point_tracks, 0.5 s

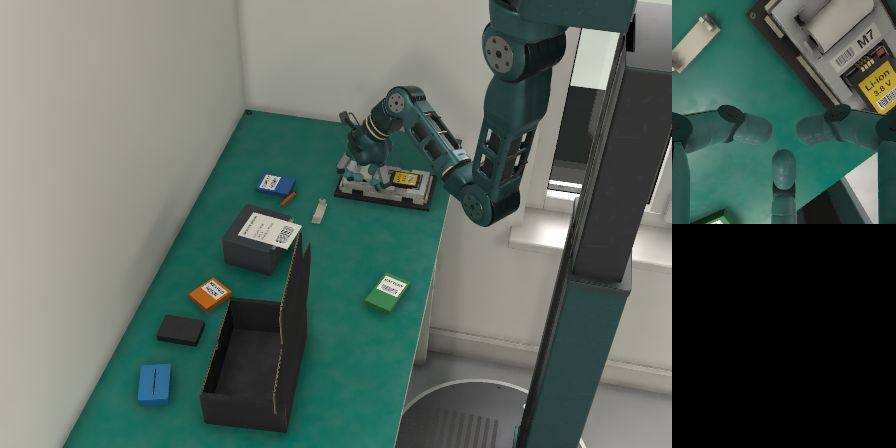R 71 -97 1923, 1 61 80, 100 -8 5, 20, tips 0 -18 137, 16 9 137, -16 9 137. Base. Camera 1340, 0 -73 -68
0: (368.5, 141.7, 1.827)
1: (358.2, 179.4, 1.922)
2: (376.5, 178.1, 1.924)
3: (0.000, -0.018, 0.137)
4: (0.016, 0.009, 0.137)
5: (-0.016, 0.009, 0.137)
base: (0.000, 0.000, 0.000)

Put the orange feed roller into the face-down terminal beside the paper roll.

0: (368.5, 141.9, 1.827)
1: (358.3, 179.6, 1.921)
2: (376.7, 178.2, 1.923)
3: (0.000, -0.019, 0.136)
4: (0.017, 0.009, 0.137)
5: (-0.016, 0.010, 0.137)
base: (0.069, 0.002, 0.065)
